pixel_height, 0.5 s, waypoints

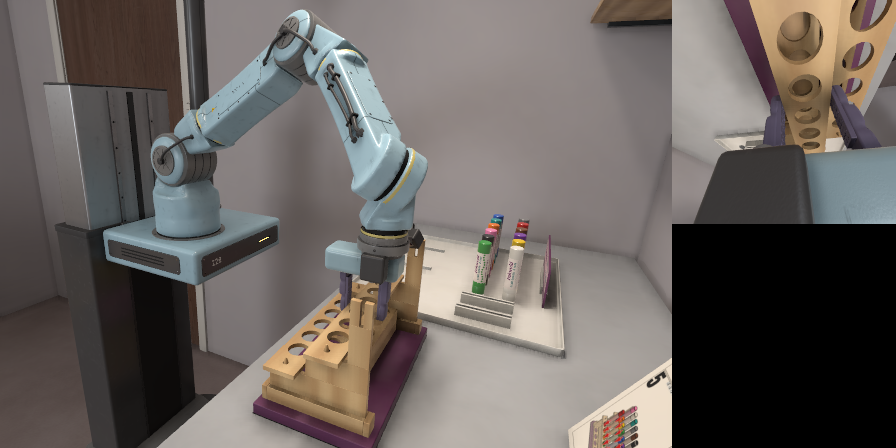R 70 274 508, 0 100 0, -91 0 41, 43. Base. Camera 382, 1 28 96, 100 -4 0

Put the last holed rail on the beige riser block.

R377310105500500500515 B500500500
